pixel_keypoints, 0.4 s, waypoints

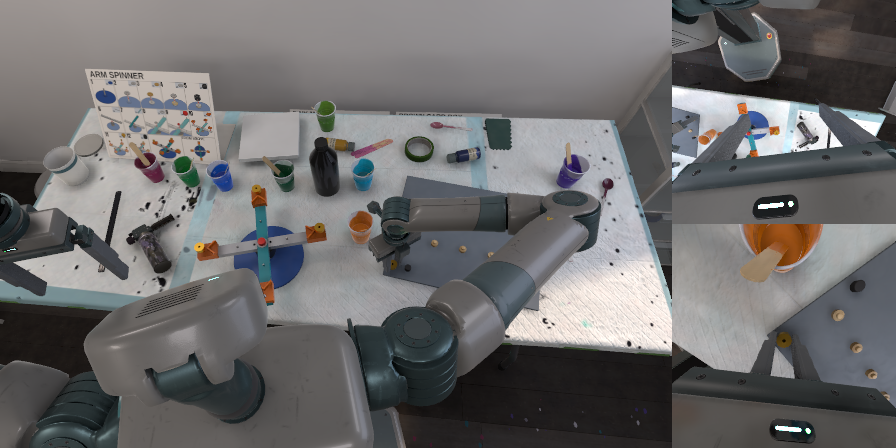R 158 112 1164, 7 51 86, 87 -45 19, 27. L -428 92 696, 7 51 86, -98 19 -3, 128. Base. Camera 1098, -7 -51 -86

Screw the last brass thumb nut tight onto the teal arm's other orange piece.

R557517469552552474558546469 L196530500201593500289567500 B500500501
